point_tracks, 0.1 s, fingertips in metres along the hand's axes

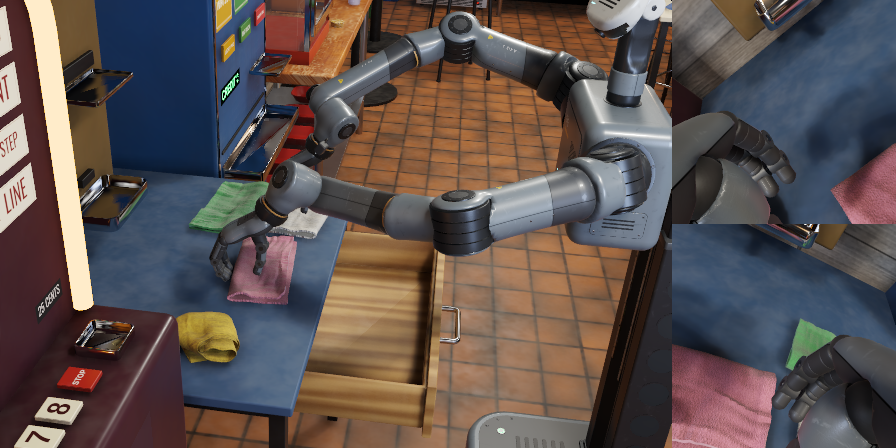R -96 -40 1801, 1 95 30, -93 -9 34, 37, tips 17 20 124, 26 74 125, 6 74 124, -15 74 121. L -183 85 1588, -2 88 47, 100 3 -2, 40, tips 17 -18 124, 26 -75 124, 6 -75 125, -15 -75 121. Base. Camera 1705, 3 -88 -48
0: (290.0, 152.0, 1.765)
1: (303.6, 206.0, 1.791)
2: (280.0, 203.8, 1.811)
3 thumb: (0.017, 0.020, 0.124)
4 index: (0.026, 0.074, 0.125)
5 middle: (0.006, 0.074, 0.124)
6 ring: (-0.015, 0.074, 0.121)
10: (239.3, 212.0, 1.532)
11: (256.7, 266.9, 1.588)
12: (226.1, 265.9, 1.589)
13 thumb: (0.017, -0.018, 0.124)
14 index: (0.026, -0.075, 0.124)
15 middle: (0.006, -0.075, 0.125)
16 ring: (-0.015, -0.075, 0.121)
base: (0.000, 0.000, 0.000)

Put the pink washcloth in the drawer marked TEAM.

0: (274.4, 158.5, 1.761)
1: (289.2, 210.8, 1.800)
2: (264.3, 209.1, 1.812)
10: (237.0, 213.7, 1.546)
11: (254.4, 268.1, 1.602)
12: (224.0, 267.1, 1.603)
13 thumb: (0.017, -0.018, 0.123)
15 middle: (0.006, -0.076, 0.124)
16 ring: (-0.016, -0.075, 0.121)
